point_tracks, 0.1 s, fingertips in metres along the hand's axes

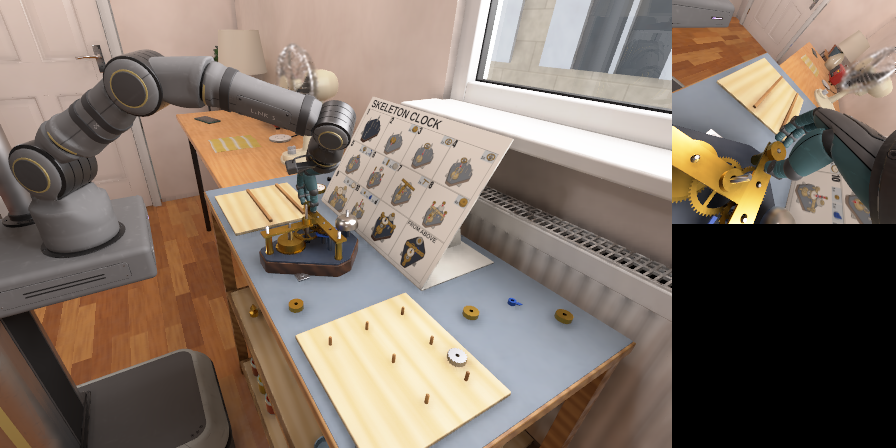R -57 -45 754, 0 87 49, -40 -45 80, 30, tips 12 18 105, 20 60 105, 5 60 105. Base. Camera 428, 1 -87 -50
0: (306.4, 147.7, 0.695)
1: (312.7, 207.1, 0.734)
2: (304.8, 197.7, 0.774)
3 thumb: (0.012, 0.018, 0.105)
4 index: (0.020, 0.060, 0.105)
5 middle: (0.005, 0.060, 0.105)
base: (0.000, 0.000, 0.000)

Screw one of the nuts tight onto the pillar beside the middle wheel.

0: (306.7, 148.4, 0.694)
1: (316.3, 206.6, 0.739)
2: (300.8, 199.3, 0.769)
4 index: (0.021, 0.060, 0.105)
5 middle: (0.005, 0.060, 0.106)
